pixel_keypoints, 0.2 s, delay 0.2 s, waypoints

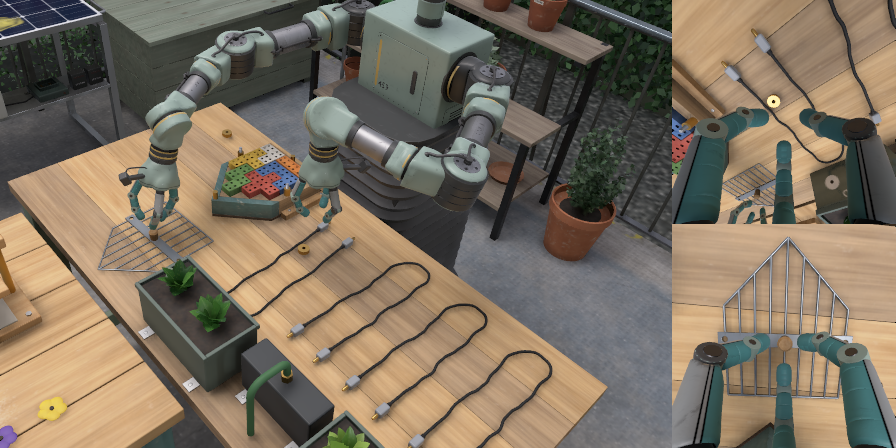R -418 -14 1442, -28 85 45, -34 -52 78, 34, tips 0 -25 146, 21 12 147, -22 13 147. L -38 -30 1384, -8 74 67, 63 55 -54, 38, tips 0 27 147, 23 -14 146, -23 -14 147. Base. Camera 1053, 8 -74 -67

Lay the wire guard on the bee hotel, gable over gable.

R325424505319504503315484506t500499499i500500500m500500499 L484412500490490499473466501t500500500i500500500m500500500 B501500500
